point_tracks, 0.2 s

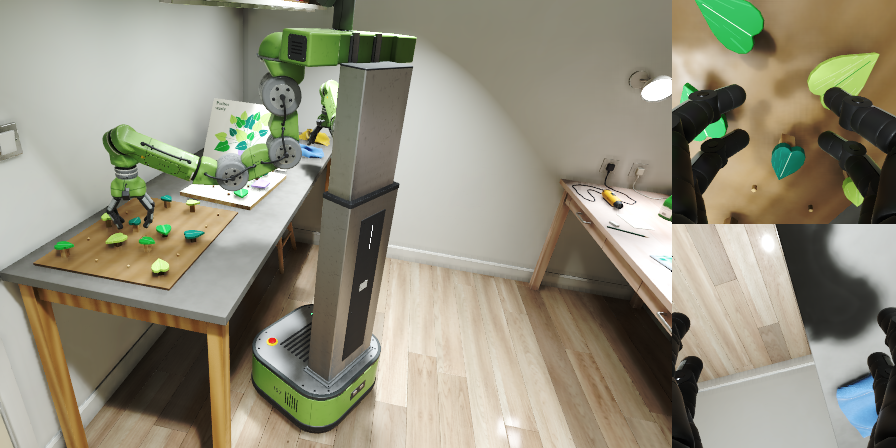R -53 -372 1987, -10 89 45, -90 -28 34, 126, tips 18 -74 147, 18 74 147, -18 74 147, -18 -74 147. L -617 -8 1279, -10 88 46, -95 6 -31, 54, tips 18 35 147, 18 -35 147, -18 -35 146, -18 35 146. Base. Camera 714, 10 -89 -45
0: (326.2, 119.1, 1.933)
1: (337.7, 147.7, 1.962)
2: (310.3, 141.1, 2.012)
3: (0.018, -0.074, 0.147)
4: (0.018, 0.074, 0.147)
5: (-0.018, 0.074, 0.147)
6: (-0.018, -0.074, 0.147)
10: (127.4, 184.2, 1.223)
11: (119.2, 221.2, 1.267)
12: (145.7, 219.9, 1.290)
13: (0.018, 0.035, 0.147)
14: (0.018, -0.035, 0.147)
15: (-0.018, -0.035, 0.146)
16: (-0.018, 0.035, 0.146)
base: (0.000, 0.000, 0.000)

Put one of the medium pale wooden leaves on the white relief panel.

10: (116.3, 191.0, 1.175)
11: (107.7, 229.7, 1.216)
12: (135.9, 227.6, 1.243)
15: (-0.018, -0.035, 0.147)
